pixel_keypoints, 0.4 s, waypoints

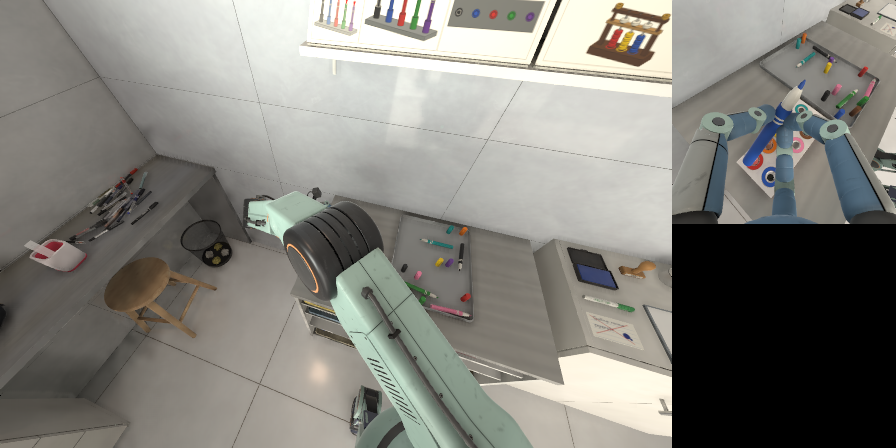R 8 -12 715, 83 5 56, 13 95 -29, 7, tips 0 -19 146, 3 6 145, -8 5 143. Base. Camera 787, 0 -61 -79

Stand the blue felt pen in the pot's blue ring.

R456522544489500515492507516t500517492i485487488m513491491 B500500500
